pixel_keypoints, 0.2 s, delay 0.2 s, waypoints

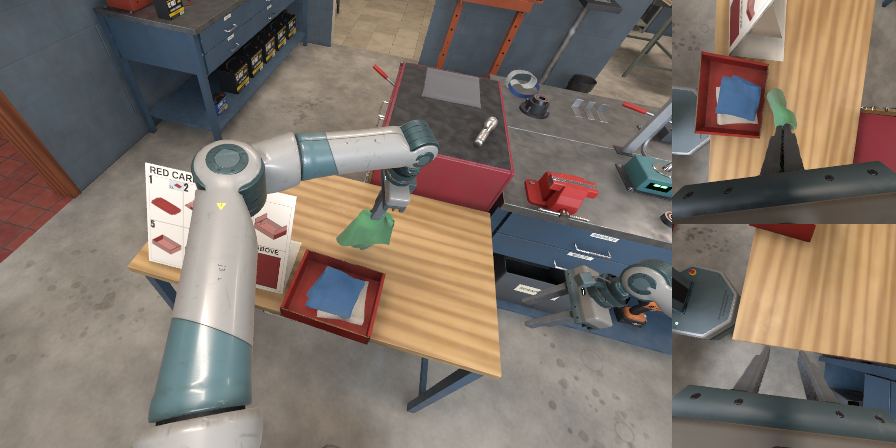R 501 227 800, -38 47 80, 25 -78 57, 52. L 104 -26 809, -18 48 86, 3 -87 49, 2. Base. Camera 1650, 8 -62 -78

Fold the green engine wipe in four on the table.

R738611500 L585435441565472451569487447 B500500500
